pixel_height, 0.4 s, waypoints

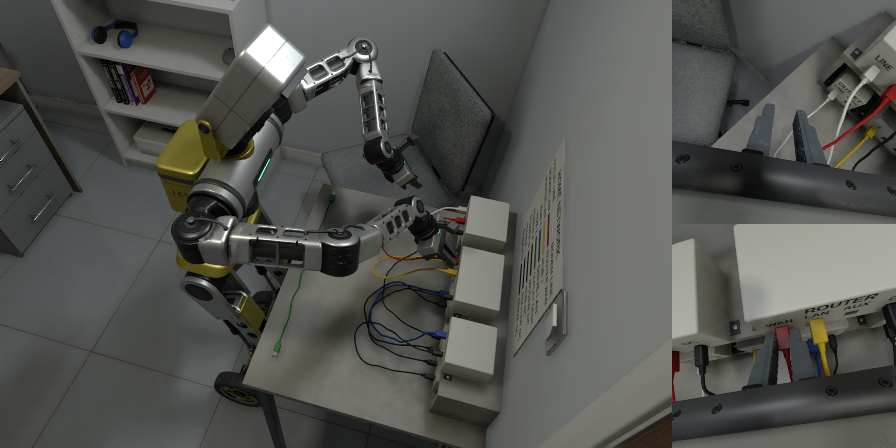R 323 1128 759, 63 76 -18, -28 0 -96, 15. L 249 1106 1018, 61 77 20, 31 0 -95, 23. Base. Camera 1285, 1 79 61, 100 -1 0

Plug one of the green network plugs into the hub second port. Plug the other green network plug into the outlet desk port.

R449257157500500500514 L414180178500499500504
